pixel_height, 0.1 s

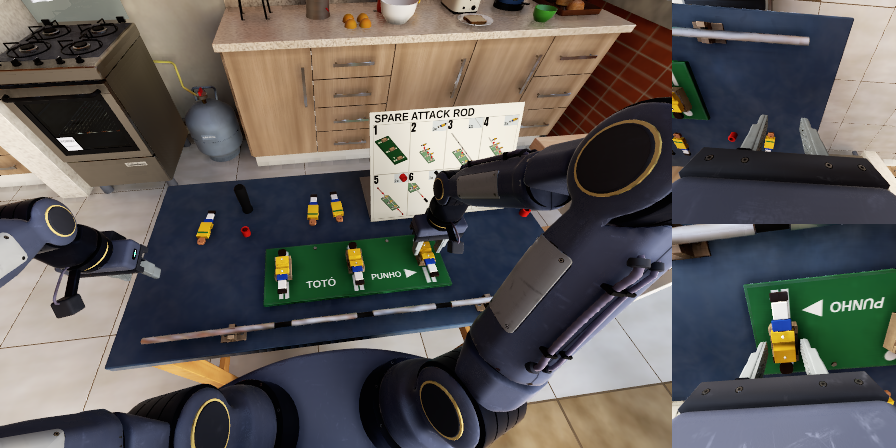R 234 600 371, 0 100 0, -99 0 -11, 46. L -394 499 249, -2 98 20, -100 0 -9, 46. Base. Camera 637, 0 80 60, 100 0 0

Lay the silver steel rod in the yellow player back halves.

R427246058500490501500 L157277130498518497500 B500500500
